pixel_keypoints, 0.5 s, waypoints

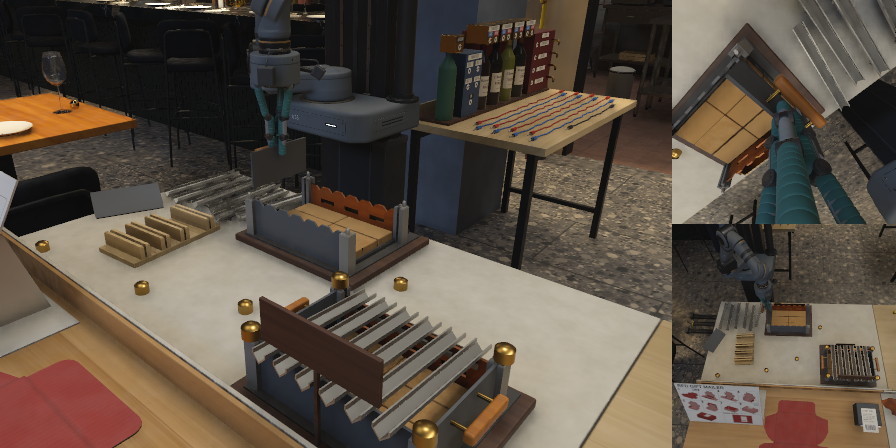R -124 -163 1214, -1 91 42, -75 -28 59, 9. Base. Camera 544, 0 -91 -41

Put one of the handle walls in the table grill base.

R442331515446414516440411511 B500500500
